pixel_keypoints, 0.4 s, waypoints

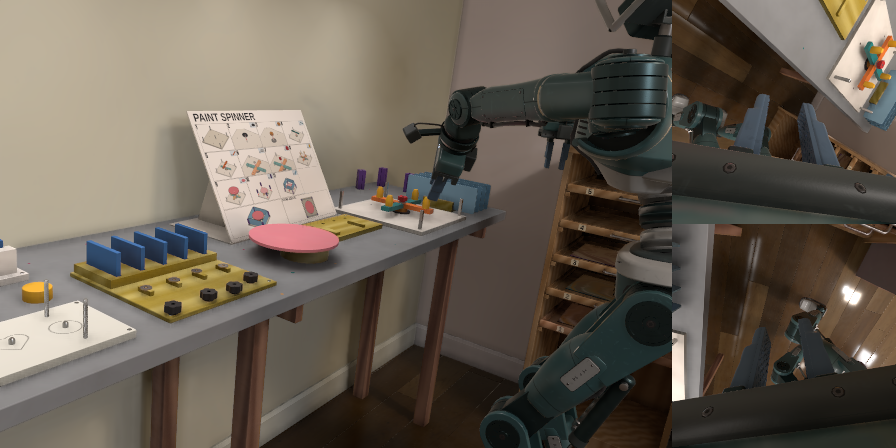R 615 -167 1711, -10 96 25, 99 12 -5, 29. L 194 -72 1188, -17 61 78, 23 -74 63, 30. Base. Camera 389, 10 -96 -25

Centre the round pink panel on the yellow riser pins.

R724346500 L608404515584425521583459533 B500500500
